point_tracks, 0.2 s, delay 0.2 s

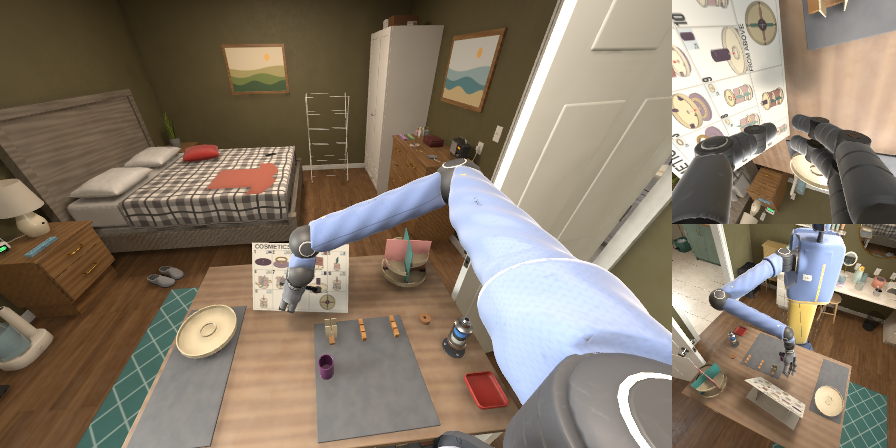R -170 267 892, -27 50 82, -19 81 -55, 18, tips 0 -21 177, 15 19 178, -15 19 178. Head -26 34. Camera 916, -2 -83 -56
0: (293.4, 286.0, 0.793)
1: (290.6, 290.3, 0.902)
2: (287.6, 300.3, 0.881)
3: (0.000, -0.021, 0.177)
4: (0.015, 0.019, 0.178)
5: (-0.015, 0.019, 0.178)
head: (-0.446, 0.596)

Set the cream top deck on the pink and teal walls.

0: (263.0, 302.3, 0.798)
1: (260.2, 307.5, 0.899)
2: (261.2, 317.8, 0.880)
3: (0.000, -0.020, 0.177)
